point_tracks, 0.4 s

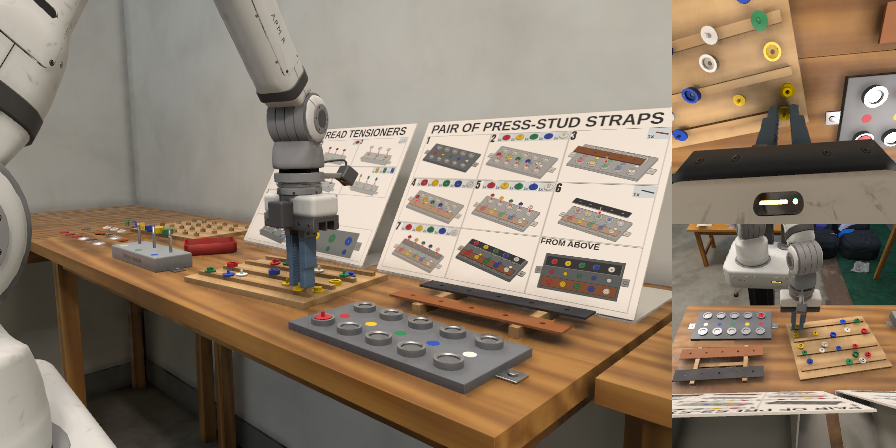R -49 77 762, 2 99 13, 68 8 -73, 14. Camera 212, -2 -99 -13
0: (298.7, 193.5, 0.747)
1: (293.6, 275.1, 0.775)
2: (308.5, 278.8, 0.750)

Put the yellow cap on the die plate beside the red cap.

0: (298.8, 193.8, 0.747)
1: (296.7, 276.1, 0.770)
2: (305.5, 278.3, 0.755)
